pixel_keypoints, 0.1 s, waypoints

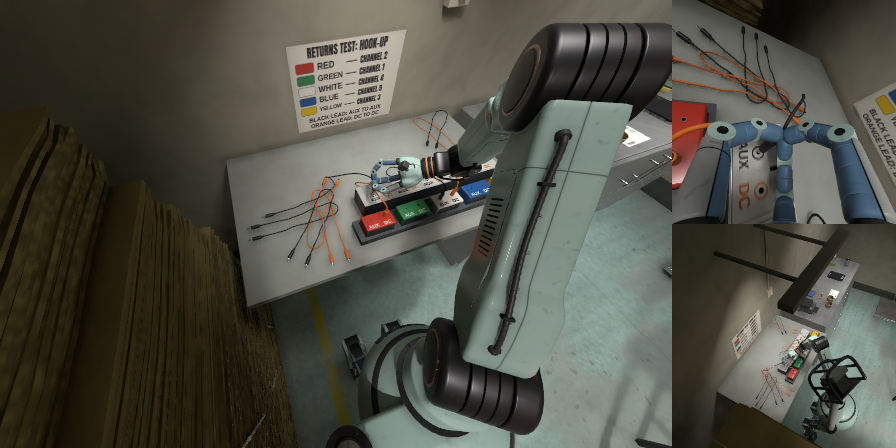R 112 -136 699, -88 12 47, 13 -87 47, 0, tips 0 -10 133, 5 4 132, -5 4 133. Base. Camera 1503, 0 -53 -85

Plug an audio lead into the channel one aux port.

R572424514534439514534432513t500510493i487491489m512492489 B500501500
